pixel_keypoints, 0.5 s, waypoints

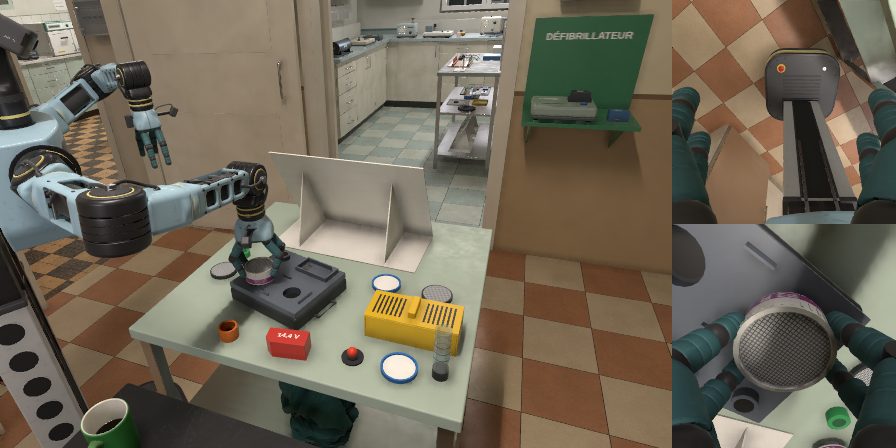R -175 99 999, 5 88 47, -100 4 3, 52, tips 19 -33 130, 19 35 131, -19 35 131, -19 -34 131. L -514 -192 1230, 5 88 47, 58 36 -73, 112, tips 19 66 131, 19 -66 131, -19 -66 131, -19 66 131. Base. Camera 632, -5 -88 -47

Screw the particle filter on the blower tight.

R415494499425572476421553523t499532489i500450476m500450476r500549476 L308335500326407500313390500 B500500500
